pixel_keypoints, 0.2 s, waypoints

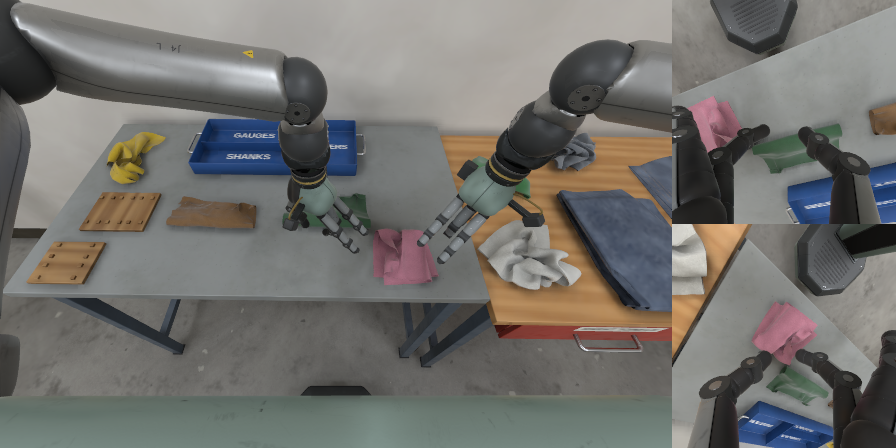R 244 3 580, -16 58 80, -71 50 -50, 26, tips 0 -23 145, 23 102 129, 0 21 146, -23 103 129. L -44 5 614, 2 58 81, -90 -34 26, 32, tips 0 26 145, 23 -101 131, 0 -24 147, -23 -102 130. Base. Head 0 54. Camera 669, 0 -58 -81

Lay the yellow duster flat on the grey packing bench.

R657442483628494489614513484t500500500i500500500m500499500r500499500 L467446493463499490483508496t500500500i500497497m500501500r500500500 B500500500 E499500
